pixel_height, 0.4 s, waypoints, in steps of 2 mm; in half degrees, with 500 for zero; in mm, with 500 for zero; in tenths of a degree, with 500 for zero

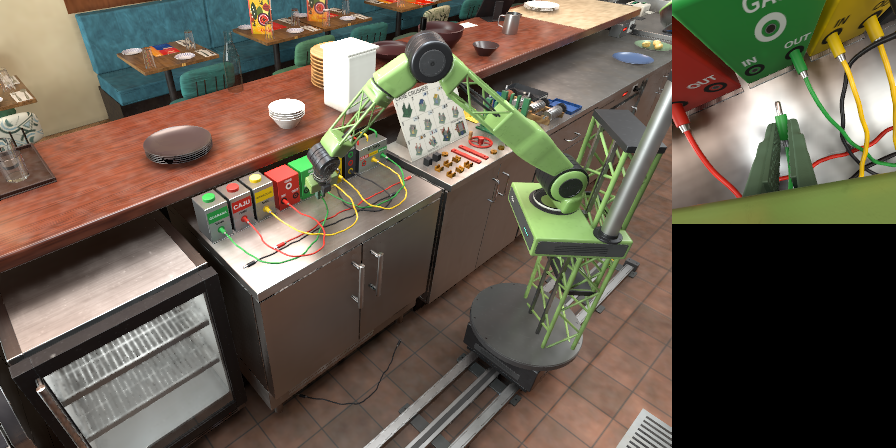R -71 994 1448, -9 91 40, 86 -13 49, 12. Base. Camera 1913, -1 61 79, 100 1 0

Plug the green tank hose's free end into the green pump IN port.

R313195453501479498488 B500500500
